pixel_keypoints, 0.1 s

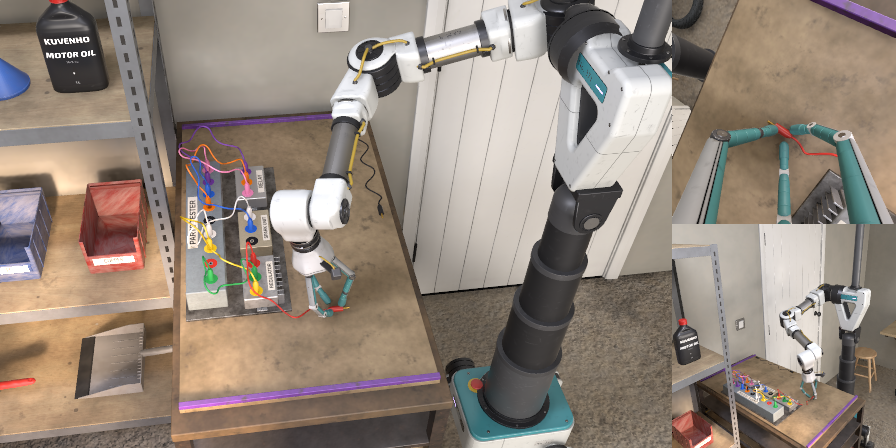R -8 171 1538, 24 67 70, -96 28 7, 21, tips 0 -17 200, 15 8 200, -14 8 200. Base. Camera 1229, 2 -72 -70

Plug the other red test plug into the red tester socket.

R480570504507616503486626504t500500500i500500500m500500500 B500500500
